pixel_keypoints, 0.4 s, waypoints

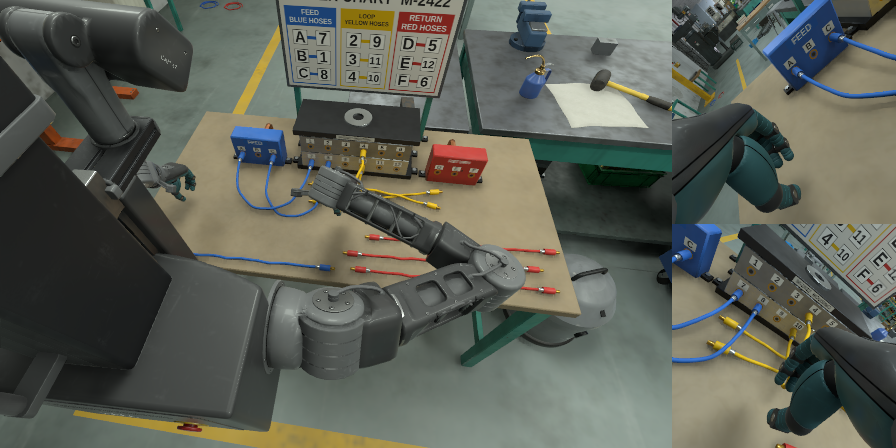R 13 -51 897, 8 57 82, 25 -81 54, 29, tips 15 25 125, 23 69 126, 6 69 126, -10 40 66. L -461 -98 996, -6 54 84, -21 81 -54, 28, tips 15 -25 124, 24 -68 125, 6 -69 126, -10 -41 66. Base. Camera 1652, 0 -58 -82

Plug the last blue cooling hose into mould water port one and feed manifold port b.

R500427500501483498506460503t500500500i500500500m500500500r500500500 L336411500346462497354441502t500501500i500500500m500500500r500500500 B400505533
